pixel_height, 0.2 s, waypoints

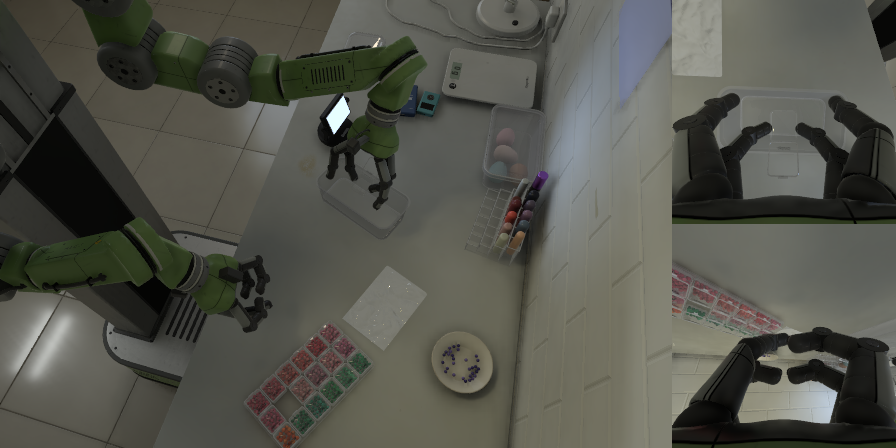R -147 803 298, 58 82 0, 0 0 100, 0, tips 0 -1 147, 18 11 108, -18 11 108, -18 -11 108. L 23 800 543, -25 91 -32, -78 0 62, 99, tips 18 57 147, 18 -57 147, -18 -22 145, -18 23 145. Camera 904, -2 87 49, 100 3 0

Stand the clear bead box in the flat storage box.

R264302101500500500500t500501499i500500500m500501501r500499501 L358191080500499500499t500500500i500500500m500515495r500485495
